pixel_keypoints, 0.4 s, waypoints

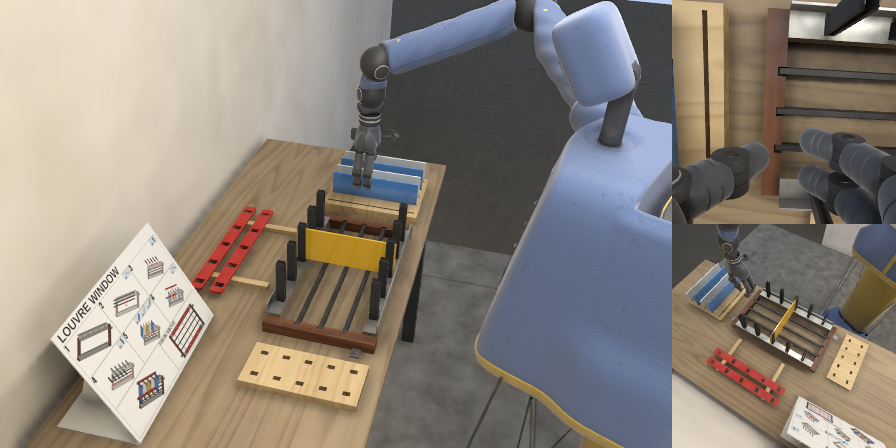R 86 -131 2048, -4 85 53, -26 50 -82, 22, tips 0 -23 176, 15 21 178, -15 22 178. Base. Camera 1213, 3 -83 -55

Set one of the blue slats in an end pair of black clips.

R541362571540408571537419570t500500500i500500500m500500500 B500500500
